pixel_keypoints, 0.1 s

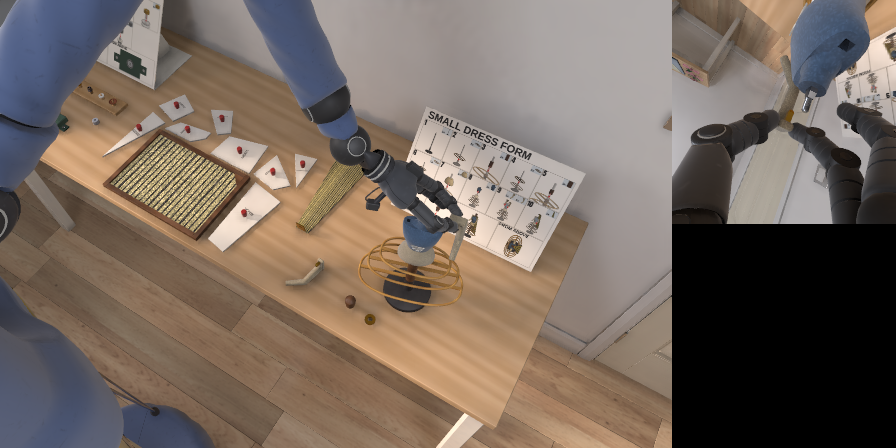R 228 -9 1128, 76 52 38, 6 -64 76, 37, tips 0 -16 177, 15 71 178, -15 16 180. Base. Camera 2087, 0 -53 -85

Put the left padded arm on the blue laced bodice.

R567444501611502506608483496t500510496i500500500m500482493
